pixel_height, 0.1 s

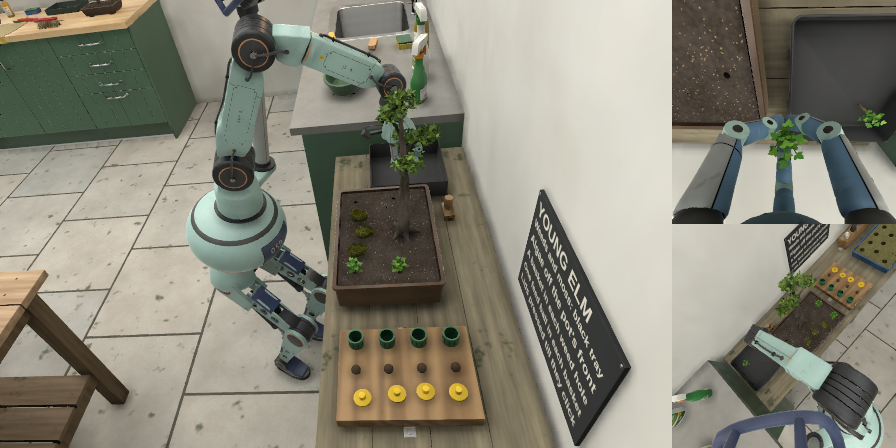R 107 761 1061, 13 99 -3, 54 -4 84, 4, tips 0 -7 145, 6 4 145, -14 8 144. Base. Camera 911, -8 68 73, 99 12 0

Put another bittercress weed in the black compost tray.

R410152144502500508496t500503499i496497498m501499499
